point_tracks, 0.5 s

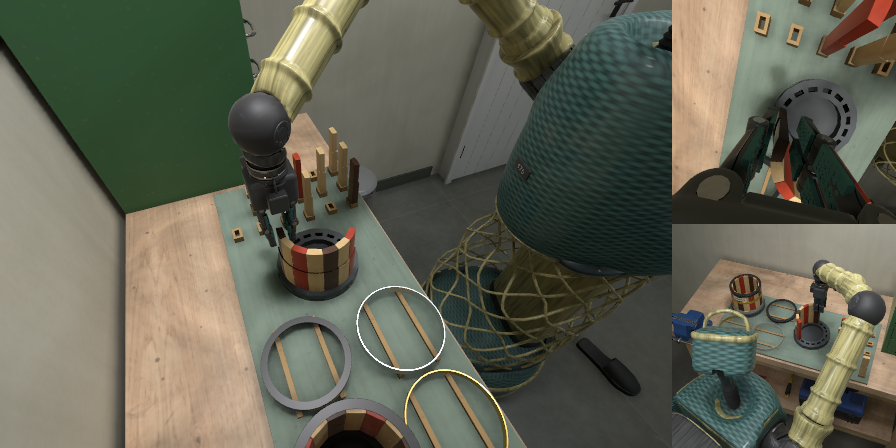R -111 9 641, -1 65 76, 92 -29 26, 27. Base. Camera 653, 1 -65 -76
0: (269.9, 182.1, 0.550)
1: (266.5, 231.3, 0.634)
2: (289.7, 224.3, 0.647)
base: (0.000, 0.000, 0.000)

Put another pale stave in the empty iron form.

0: (271.0, 153.0, 0.533)
1: (264.9, 208.3, 0.616)
2: (293.7, 200.2, 0.631)
